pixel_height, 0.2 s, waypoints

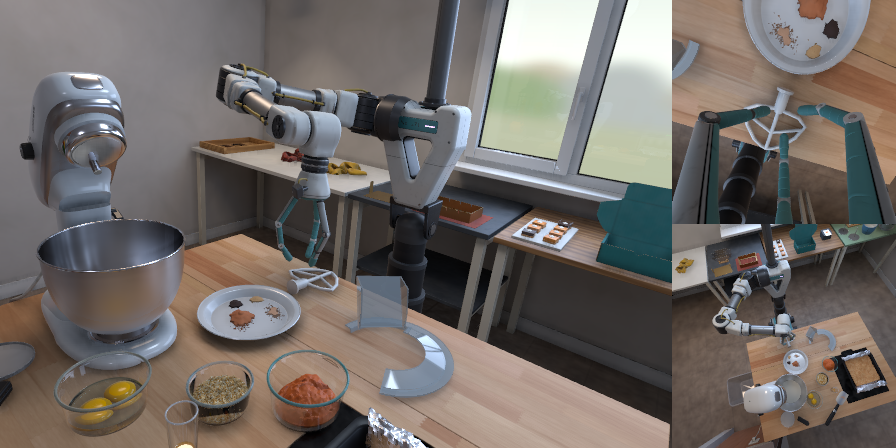R -42 416 899, -6 100 -7, -65 2 76, 48, tips 0 -31 199, 27 15 199, -26 15 199. Base. Camera 493, 3 34 94, 100 -8 0

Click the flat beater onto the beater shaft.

R302263059500499500499t500501500i500501500m500499500 B500500500
